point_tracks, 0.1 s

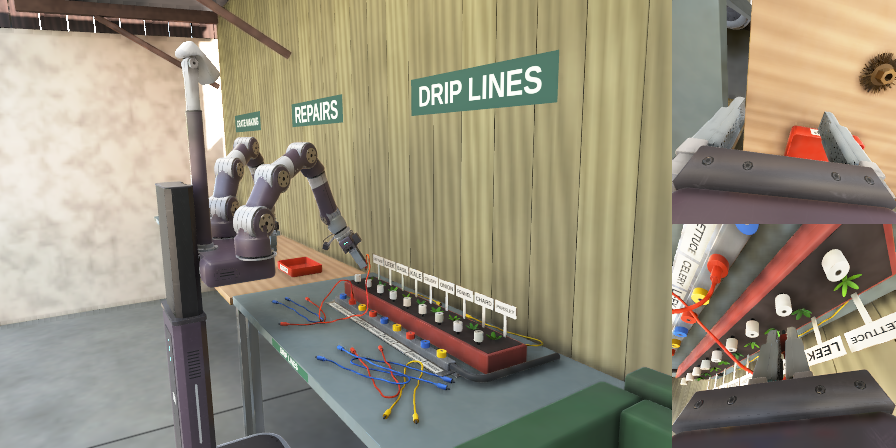R 102 152 1902, 55 83 7, 15 -18 97, 11. L -302 106 2280, 4 99 17, -46 -13 88, 94. Base. Camera 636, -4 -98 -17
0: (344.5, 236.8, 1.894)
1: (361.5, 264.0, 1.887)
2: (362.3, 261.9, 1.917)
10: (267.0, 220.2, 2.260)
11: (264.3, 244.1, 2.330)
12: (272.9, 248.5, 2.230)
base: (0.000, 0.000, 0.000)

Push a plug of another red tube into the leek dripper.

0: (346.2, 242.8, 1.896)
1: (363.9, 269.1, 1.898)
2: (364.1, 267.7, 1.918)
10: (267.1, 220.3, 2.260)
11: (264.4, 244.2, 2.331)
12: (273.0, 248.6, 2.230)
